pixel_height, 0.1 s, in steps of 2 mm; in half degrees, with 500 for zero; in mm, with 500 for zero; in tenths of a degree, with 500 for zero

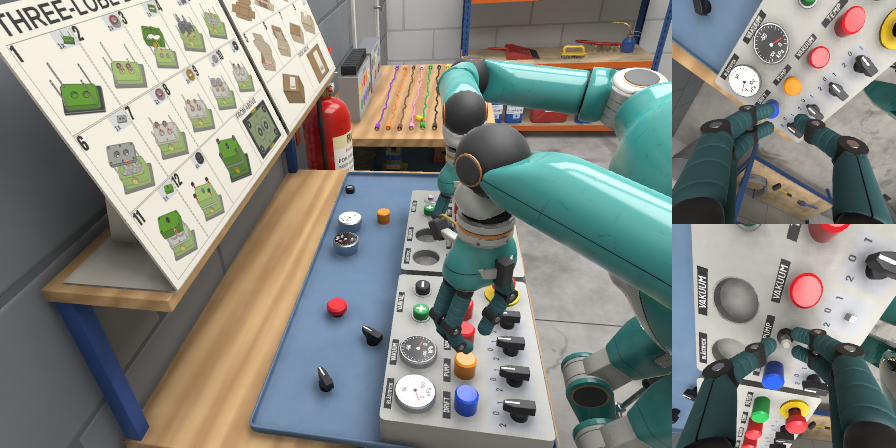R 199 523 760, 3 100 -2, 99 -3 14, 16, tips 0 -17 145, 12 16 147, -12 16 147. L 136 447 429, 0 100 0, 89 0 45, 21, tips 0 20 145, 12 -18 147, -12 -19 147. Base. Camera 1435, -4 54 84, 100 8 0

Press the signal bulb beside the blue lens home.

R464225461501500501501t500500500i500500500m500501500 L472330494500500500501t500500500i500500500m500500500
